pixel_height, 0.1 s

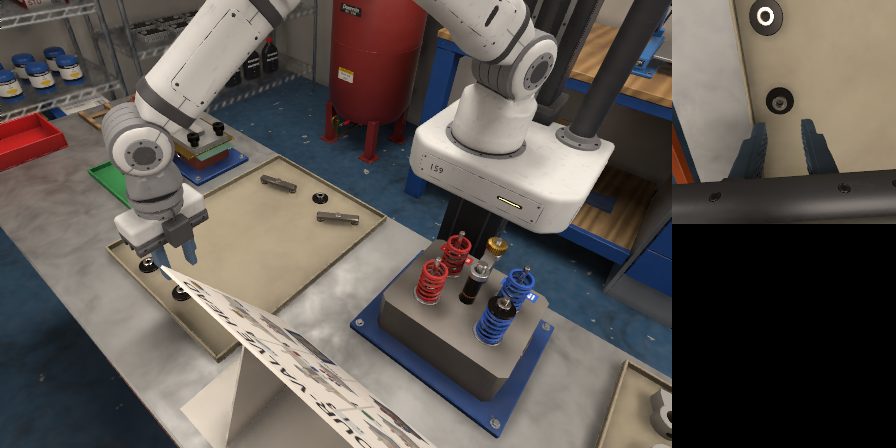R -220 487 415, 1 100 0, 65 0 76, 32. Base. Camera 570, 4 68 73, 100 -6 0

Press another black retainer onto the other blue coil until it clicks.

R173263080500500501500
